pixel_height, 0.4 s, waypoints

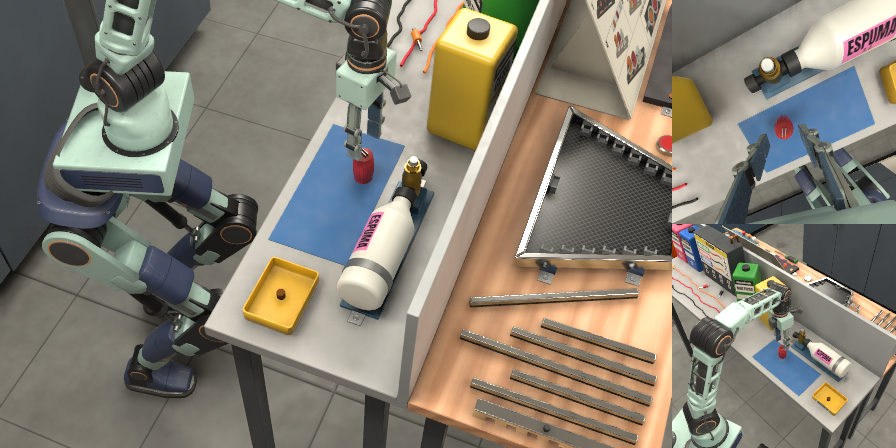R 43 1171 1057, 0 100 -1, -55 -1 -83, 52. Base. Camera 1278, -1 80 60, 100 1 0

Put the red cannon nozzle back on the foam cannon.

R362159045501500501500 B500500500
